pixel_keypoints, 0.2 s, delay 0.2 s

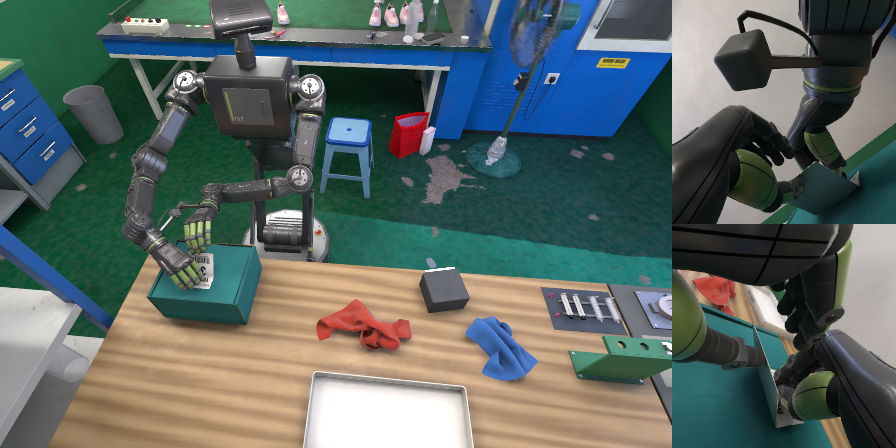R -412 164 1024, 34 77 55, 74 14 -66, 0, tips 15 48 121, 23 51 126, 5 49 124, -13 51 122, -28 53 109. L -409 77 1014, 14 97 -18, 9 17 98, 23, tips 16 -24 125, 21 -62 126, 4 -62 125, -12 -63 121, -28 -65 109. Base. Camera 1045, 0 -63 -77

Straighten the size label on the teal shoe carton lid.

R339539506361581507365583507t502514493i496487494m500495498r500500500l500500500 L359473496363533490359531503t498491498m500500500r500500500l500500500 B500500500
